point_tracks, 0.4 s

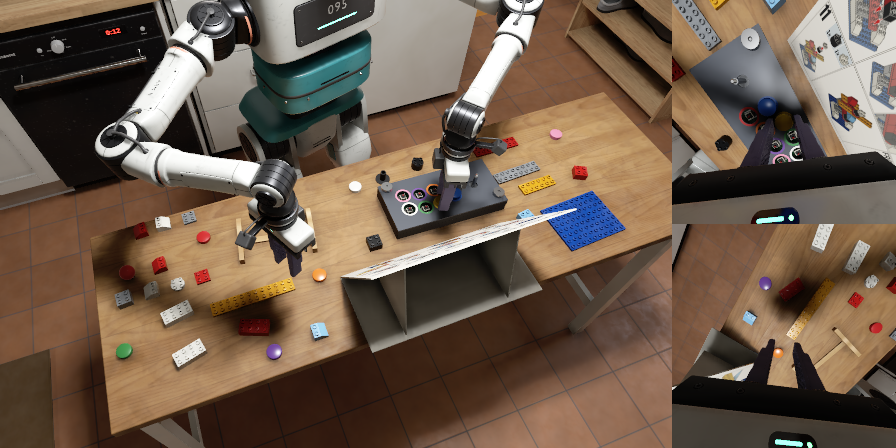R -97 79 1020, 1 56 83, -72 -58 39, 34. L 258 -63 1218, 0 56 83, -4 83 -56, 38. Base. Camera 1046, -1 -55 -83
0: (281.2, 229.6, 0.920)
1: (296.1, 270.1, 1.009)
2: (277.9, 254.0, 1.031)
10: (451.4, 164.1, 1.118)
11: (443.0, 206.4, 1.202)
12: (441.2, 187.2, 1.234)
base: (0.000, 0.000, 0.000)

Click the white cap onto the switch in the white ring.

0: (281.4, 229.8, 0.921)
1: (296.3, 270.3, 1.010)
2: (278.1, 254.1, 1.031)
10: (450.2, 159.5, 1.108)
11: (441.9, 202.2, 1.192)
12: (440.1, 183.4, 1.224)
